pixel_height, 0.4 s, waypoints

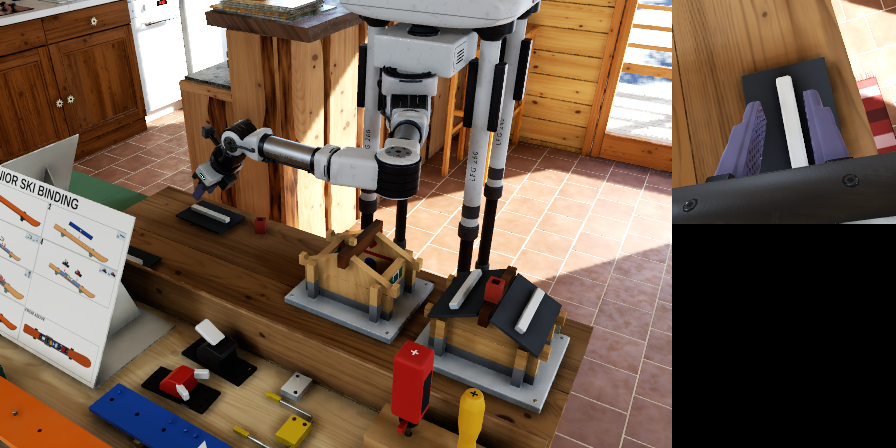R -324 690 1294, -51 78 36, 57 0 82, 32. Base. Camera 750, 0 52 86, 100 0 0

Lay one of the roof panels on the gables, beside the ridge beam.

R205208012501500501500
